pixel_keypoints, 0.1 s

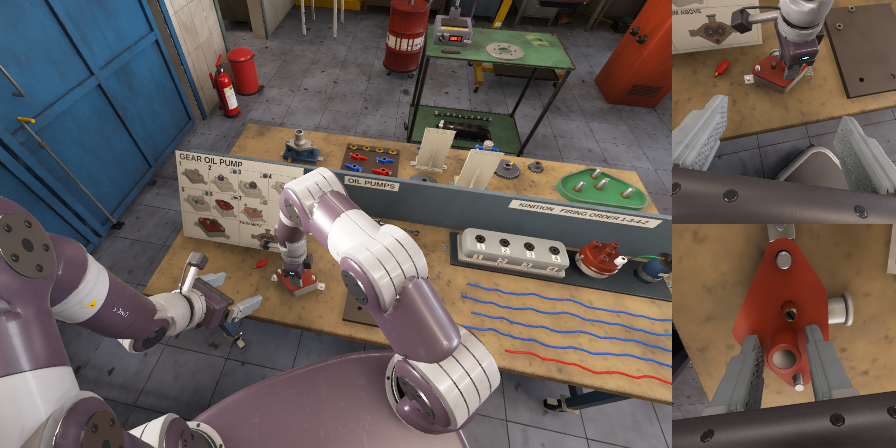R -112 158 938, 0 61 79, 15 -78 60, 38. L -215 145 672, 35 -2 94, 85 42 -31, 94. Base. Camera 905, 0 -61 -79

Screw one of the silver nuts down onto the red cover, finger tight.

R457542488 L358620500421617500382579500 B500500500
